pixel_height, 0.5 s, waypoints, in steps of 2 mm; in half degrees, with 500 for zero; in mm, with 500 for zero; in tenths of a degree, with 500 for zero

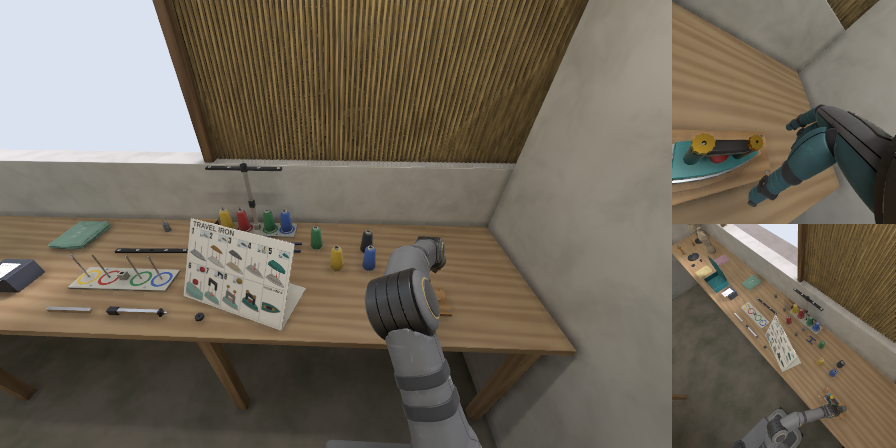R 304 617 561, 0 100 1, 73 -1 68, 61, tips 13 -11 103, 13 89 104, 5 36 62. Base. Camera 1575, 0 59 81, 100 0 0

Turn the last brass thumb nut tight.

R431276487499500500500t500500500i501501500m500500500 B500500500
